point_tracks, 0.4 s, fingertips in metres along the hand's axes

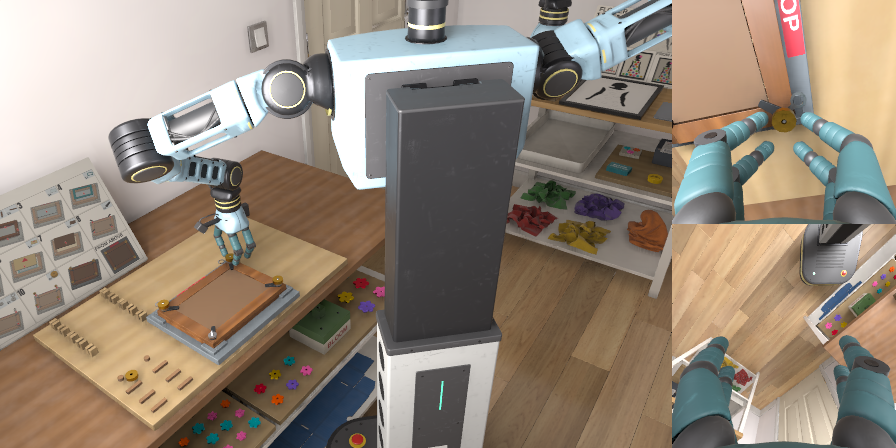R 481 -331 1340, 4 84 55, -99 11 -10, 112, tips 19 -66 131, 19 66 131, -19 66 131, -19 -66 131. L -245 72 1419, 4 84 55, -66 -39 65, 33, tips 19 25 131, 19 -24 131, -19 -19 131, -19 19 131. Base. Camera 904, -4 -83 -55
0: (550.6, 27.7, 1.274)
1: (568.9, 78.1, 1.346)
2: (514.8, 82.9, 1.333)
3 thumb: (0.019, -0.066, 0.131)
4 index: (0.019, 0.066, 0.131)
5 middle: (-0.019, 0.066, 0.131)
6 ring: (-0.019, -0.066, 0.131)
10: (228.6, 210.7, 1.353)
11: (229.7, 247.6, 1.436)
12: (241.4, 256.7, 1.402)
13 thumb: (0.019, 0.025, 0.131)
14 index: (0.019, -0.024, 0.131)
15 middle: (-0.019, -0.019, 0.131)
16 ring: (-0.019, 0.019, 0.131)
base: (0.000, 0.000, 0.000)

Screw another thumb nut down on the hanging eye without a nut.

0: (550.5, 27.7, 1.274)
1: (568.8, 78.1, 1.346)
2: (514.7, 82.9, 1.334)
10: (221.8, 209.5, 1.359)
11: (219.0, 251.9, 1.422)
12: (238.8, 249.4, 1.428)
13 thumb: (0.019, 0.022, 0.131)
14 index: (0.019, -0.023, 0.131)
15 middle: (-0.019, -0.022, 0.131)
16 ring: (-0.019, 0.022, 0.131)
